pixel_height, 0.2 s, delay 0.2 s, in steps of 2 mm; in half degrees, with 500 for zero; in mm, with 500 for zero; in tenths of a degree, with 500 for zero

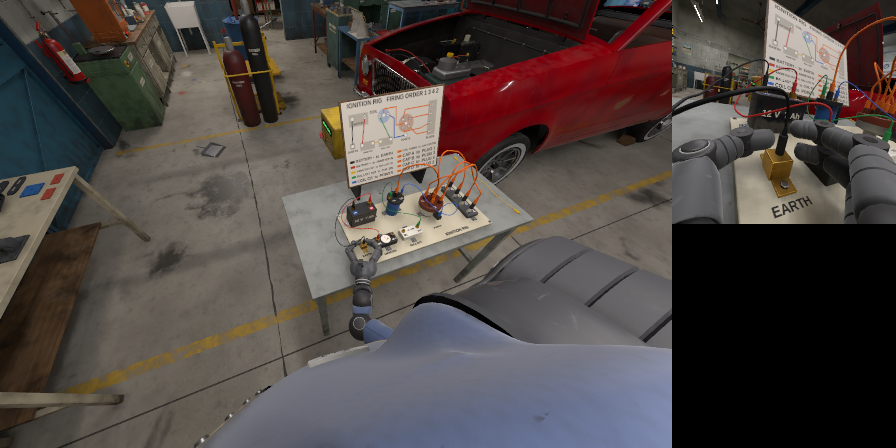R 123 834 557, 10 -7 99, 98 -16 -10, 19, tips 0 -22 159, 15 16 159, -15 24 160. Base. Camera 1722, 0 79 62, 100 0 0

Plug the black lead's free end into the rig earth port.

R363237449491501469499t500501500i500503501m500497500 B500500500
